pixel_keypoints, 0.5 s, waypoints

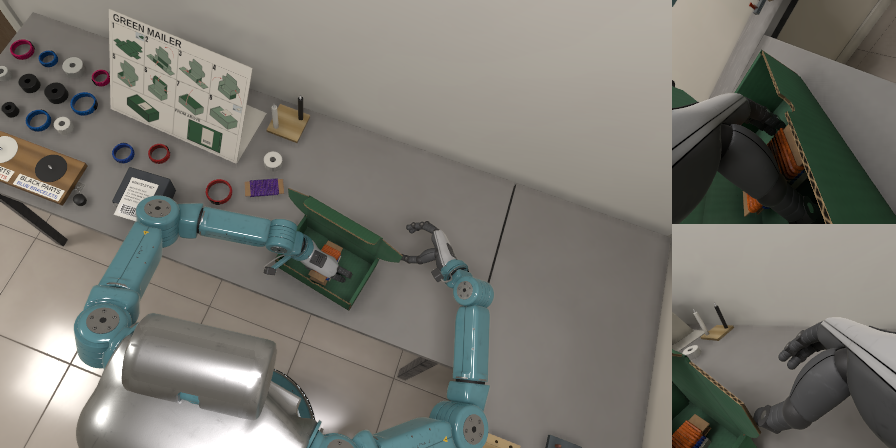R 179 46 1315, -78 -4 63, 33 -87 36, 64, tips 15 8 124, 21 86 125, 4 86 126. L -28 122 1418, 6 19 98, -91 -40 13, 96, tips 15 13 122, 21 -101 125, 4 -106 126. Base. Camera 1381, 5 -36 -93

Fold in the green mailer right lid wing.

R592558488544571490558523492t500500500i500500500m500500500 L484561510470556508505580510t504495501i501511502m500500500 B500500500
